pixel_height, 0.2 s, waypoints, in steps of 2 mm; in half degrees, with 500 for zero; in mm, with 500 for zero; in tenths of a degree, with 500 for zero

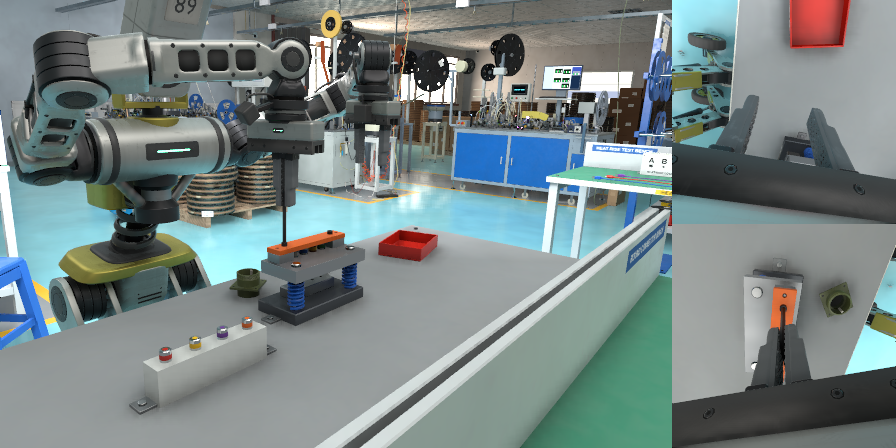R -76 153 794, 0 100 -1, -93 0 37, 5. L 77 121 1092, 0 100 0, 76 0 -65, 50. Base. Camera 1143, 1 24 97, 100 -2 0

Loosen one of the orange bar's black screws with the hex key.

R284198495501439500495 L370158511 B500500500
